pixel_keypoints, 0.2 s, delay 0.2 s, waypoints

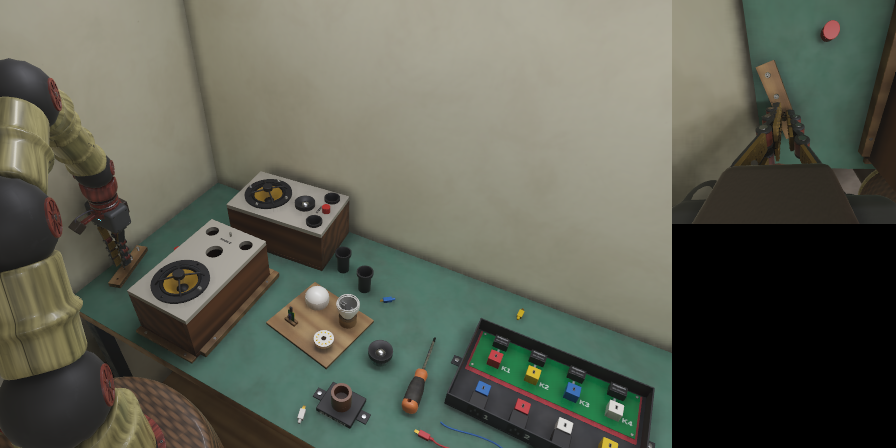R -546 86 1291, -5 74 67, 86 37 -34, 7. Base. Camera 954, 0 -76 -65

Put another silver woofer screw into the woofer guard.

R269472472279524473284529475 B500500500
